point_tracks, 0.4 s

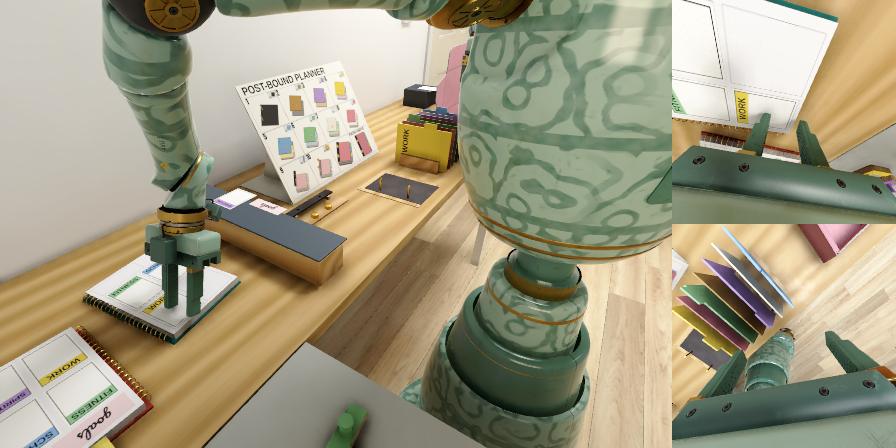R 398 -377 1027, 1 85 53, 91 -24 35, 110. L -241 125 587, -9 97 21, 89 17 -42, 38. Base. Camera 1232, -1 -85 -53
0: (489.0, 37.4, 0.963)
1: (461.4, 88.5, 1.004)
2: (497.8, 83.4, 1.050)
10: (181.7, 228.2, 0.561)
11: (194.8, 307.3, 0.575)
12: (168.3, 297.7, 0.599)
base: (0.000, 0.000, 0.000)

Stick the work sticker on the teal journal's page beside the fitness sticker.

0: (489.0, 37.4, 0.964)
1: (461.3, 88.5, 1.005)
2: (497.8, 83.5, 1.050)
10: (168.3, 230.8, 0.571)
11: (180.0, 308.3, 0.586)
12: (154.2, 298.0, 0.609)
